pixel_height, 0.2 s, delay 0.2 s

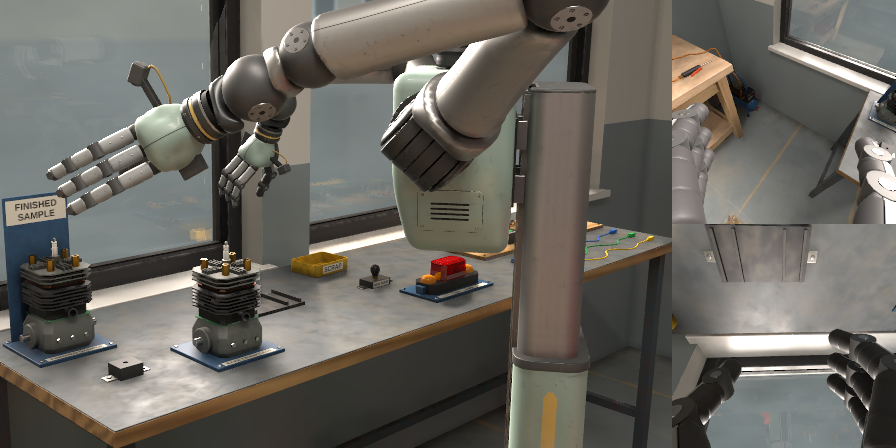R -199 380 2023, -34 90 27, -64 -1 -76, 79, tips 0 -49 145, 23 48 147, 0 48 147, -23 48 147. L -287 192 1106, -84 50 22, 25 0 97, 126, tips 0 76 145, 23 -74 147, 0 -74 147, -23 -74 147. Base. Camera 661, 0 22 98, 100 -1 0

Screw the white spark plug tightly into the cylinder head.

done
